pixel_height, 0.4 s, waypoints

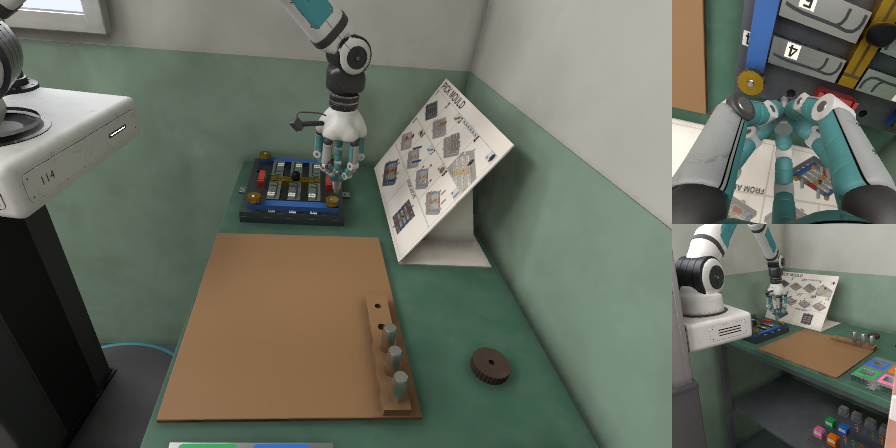R 34 403 797, 0 100 -1, 57 1 82, 13, tips 0 -14 146, 14 -4 145, 9 12 146, -9 12 145, -14 -4 145. Base. Camera 502, 4 56 83, 100 -8 0

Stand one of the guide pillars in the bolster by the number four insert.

R335177082501500500487t500520487i475508482m481475477r517478481l526509481 B500500500
